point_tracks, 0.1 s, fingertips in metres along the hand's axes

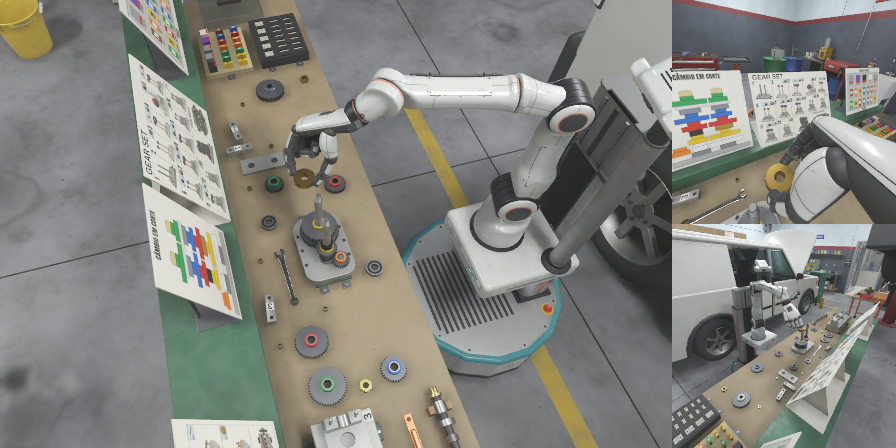R -77 -123 1252, -24 81 53, -88 -41 23, 27, tips 21 33 176, 22 98 178, 9 64 89, -14 61 79, -31 59 72. Base. Camera 2060, 1 -52 -85
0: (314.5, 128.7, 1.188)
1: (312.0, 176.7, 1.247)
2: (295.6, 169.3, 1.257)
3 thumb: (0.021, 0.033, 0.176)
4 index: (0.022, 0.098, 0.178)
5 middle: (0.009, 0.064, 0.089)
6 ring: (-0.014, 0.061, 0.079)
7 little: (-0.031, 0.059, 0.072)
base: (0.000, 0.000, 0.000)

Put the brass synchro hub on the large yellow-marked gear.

0: (324.1, 130.7, 1.155)
1: (318.8, 178.6, 1.215)
2: (307.4, 173.6, 1.223)
3 thumb: (0.023, 0.050, 0.172)
4 index: (0.024, 0.080, 0.174)
6 ring: (-0.015, 0.061, 0.079)
